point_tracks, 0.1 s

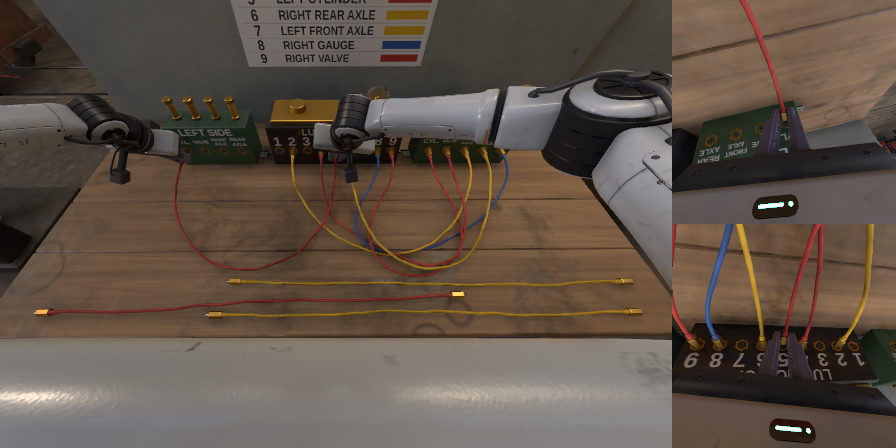R 0 -186 657, -12 -4 99, -99 -7 -12, 14. L -424 -182 655, -11 -4 99, -99 -6 -11, 14. Base. Head 0 57. Camera 518, 0 -54 -84
0: (341.4, 142.4, 0.538)
1: (341.2, 155.8, 0.659)
2: (328.8, 154.5, 0.655)
10: (151.9, 144.1, 0.536)
11: (173.9, 156.1, 0.653)
12: (187.2, 157.2, 0.657)
base: (0.000, 0.000, 0.000)
head: (0.002, 1.000)

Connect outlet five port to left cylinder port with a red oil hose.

0: (341.3, 141.8, 0.539)
1: (338.7, 155.1, 0.659)
2: (331.4, 154.3, 0.657)
10: (152.4, 143.2, 0.538)
11: (177.0, 155.6, 0.656)
12: (184.9, 156.3, 0.658)
head: (0.001, 0.999)
